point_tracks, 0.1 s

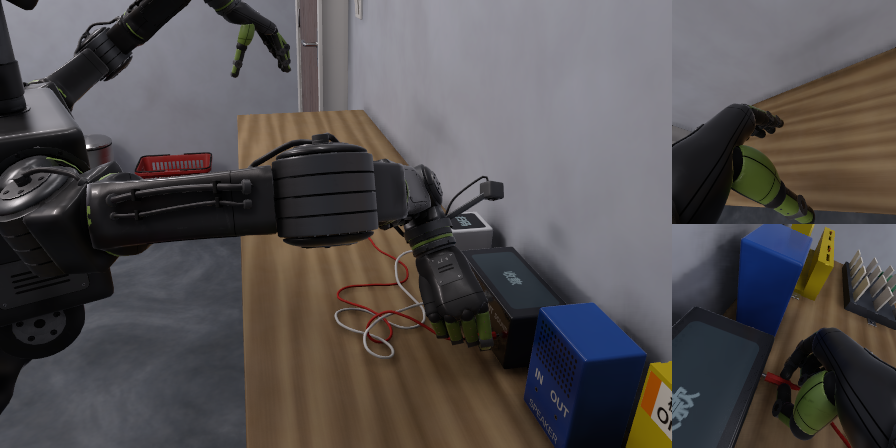R 194 161 776, 32 85 42, 10 42 -90, 0, tips 16 36 106, 19 55 109, 6 45 63, -10 43 56, -22 42 51. L -158 -327 1208, 0 90 43, -85 22 -47, 96, tips 15 12 123, 21 -106 124, 4 -106 125, -13 -107 122, -28 -104 102. Base. Camera 512, 0 -90 -43
0: (457.8, 269.9, 0.725)
1: (475.8, 337.3, 0.785)
2: (480.6, 346.3, 0.767)
3: (0.016, 0.036, 0.106)
4: (0.019, 0.055, 0.109)
5: (0.006, 0.045, 0.063)
6: (-0.010, 0.043, 0.056)
7: (-0.022, 0.042, 0.051)
10: (256.8, 7.5, 1.156)
11: (234.4, 70.8, 1.181)
12: (284.8, 65.5, 1.235)
13: (0.015, 0.012, 0.123)
14: (0.021, -0.106, 0.124)
15: (0.004, -0.106, 0.125)
16: (-0.013, -0.107, 0.122)
17: (-0.028, -0.104, 0.102)
base: (0.000, 0.000, 0.000)

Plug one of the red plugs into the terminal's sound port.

0: (464.8, 268.2, 0.727)
1: (482.5, 335.6, 0.786)
2: (487.0, 344.6, 0.768)
3: (0.021, 0.057, 0.093)
4: (0.023, 0.034, 0.093)
7: (-0.021, 0.041, 0.051)
10: (256.8, 7.5, 1.157)
11: (234.3, 70.8, 1.181)
12: (284.7, 65.5, 1.236)
